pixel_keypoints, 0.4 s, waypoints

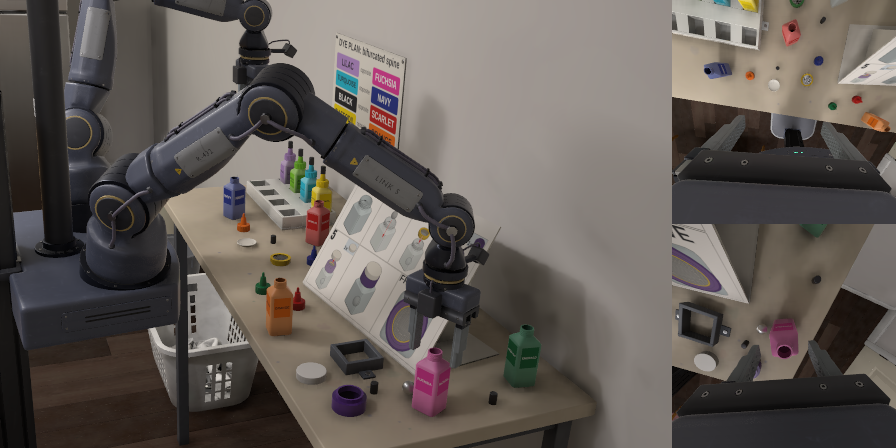R 159 202 1269, -6 93 36, 76 28 -59, 68. L -184 -238 1762, -6 93 36, 47 34 -82, 110. Base. Camera 1582, 6 -93 -36

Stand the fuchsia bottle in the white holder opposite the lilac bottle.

R603618510573701510618733510 L418259500428350500406330500
